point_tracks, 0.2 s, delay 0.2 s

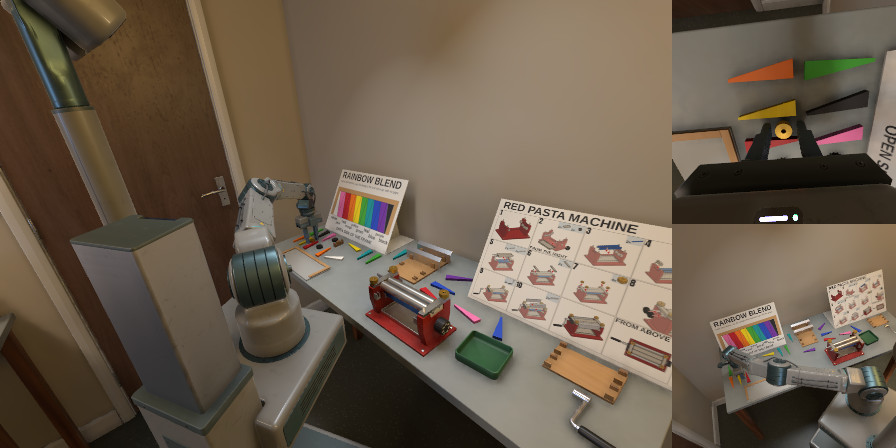R -108 68 1380, 13 92 37, 81 -31 50, 36. Base. Camera 1371, -13 -92 -38
0: (306.8, 213.4, 1.335)
1: (305.9, 240.1, 1.366)
2: (316.3, 236.0, 1.394)
base: (0.000, 0.000, 0.000)

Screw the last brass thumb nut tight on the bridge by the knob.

0: (306.8, 213.4, 1.335)
1: (309.2, 238.8, 1.375)
2: (313.0, 237.3, 1.385)
